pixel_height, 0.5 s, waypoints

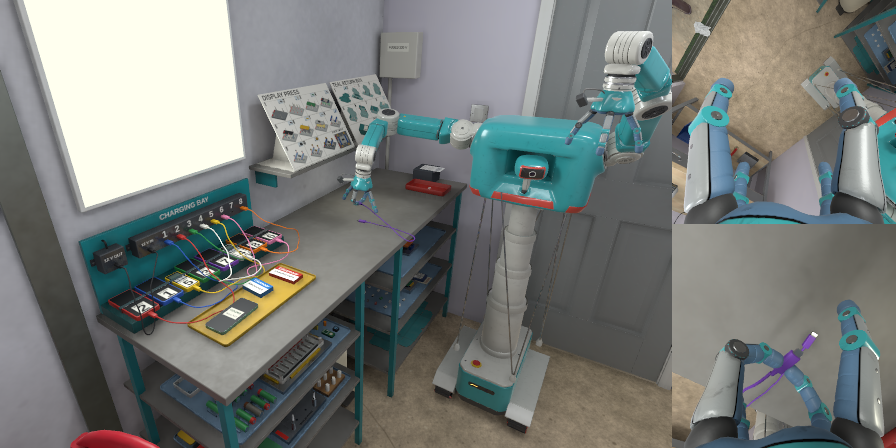R 84 631 1538, -11 99 9, 63 -1 78, 7, tips 0 -10 111, 76 0 122, 0 10 111, -84 0 118. L 639 253 975, -1 100 0, -83 -1 56, 126, tips 0 73 123, 73 0 123, 0 -73 123, -73 0 123. Base. Camera 741, -1 42 91, 100 2 0

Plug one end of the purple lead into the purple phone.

R358203110500501500493t500511491i500500500m500484486r499500499 L601144488500500499500m500500500 B633500504
